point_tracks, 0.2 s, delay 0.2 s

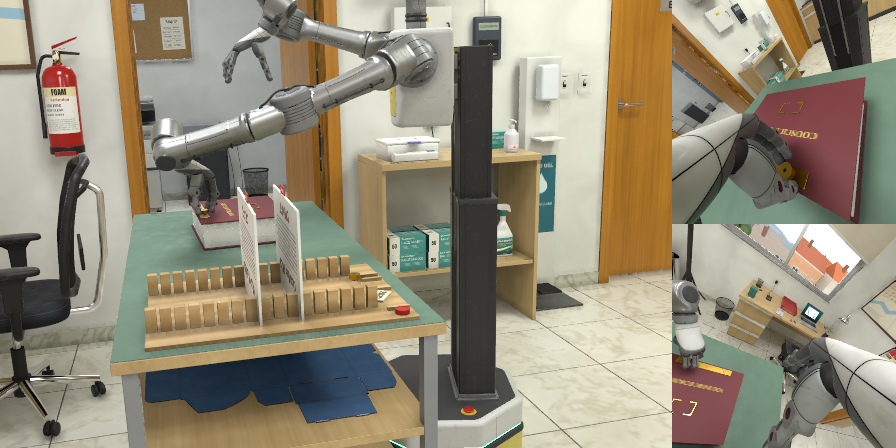R -258 -432 2123, 4 97 23, -100 3 5, 104, tips 9 -10 133, 25 112 135, 7 113 135, -11 113 131. L -357 -42 1944, 4 98 21, -42 21 -88, 31, tips 15 -27 134, 25 -74 135, 7 -75 135, -11 -43 71. Base. Camera 1333, -3 -97 -23
0: (245.0, 34.9, 2.095)
1: (268.5, 76.1, 2.120)
2: (226.9, 77.6, 2.126)
3: (0.009, -0.010, 0.133)
4: (0.025, 0.112, 0.135)
5: (0.007, 0.113, 0.135)
6: (-0.011, 0.113, 0.131)
10: (199.5, 163.6, 1.918)
11: (197.7, 209.5, 1.921)
12: (208.6, 205.8, 1.966)
13: (0.015, -0.027, 0.134)
14: (0.025, -0.074, 0.135)
15: (0.007, -0.075, 0.135)
16: (-0.011, -0.043, 0.071)
base: (0.000, 0.000, 0.000)

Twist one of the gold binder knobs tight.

0: (245.0, 35.0, 2.097)
1: (268.4, 76.1, 2.121)
2: (226.9, 77.6, 2.127)
10: (199.7, 163.1, 1.918)
11: (200.2, 208.6, 1.927)
12: (206.4, 205.5, 1.965)
13: (0.016, -0.033, 0.134)
14: (0.025, -0.068, 0.135)
15: (0.007, -0.068, 0.135)
